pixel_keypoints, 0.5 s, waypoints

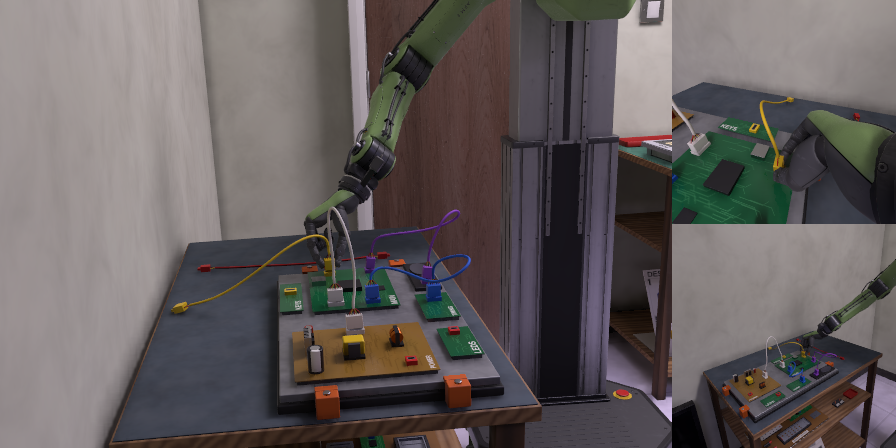R -13 68 1354, 10 97 -23, -100 9 -4, 4, tips 15 34 124, 17 61 125, 7 45 63, -10 43 56. Base. Camera 1271, -5 -96 -27

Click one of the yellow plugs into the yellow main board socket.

R486459500496550498486552500t505538481i505465481m500500500r500500500
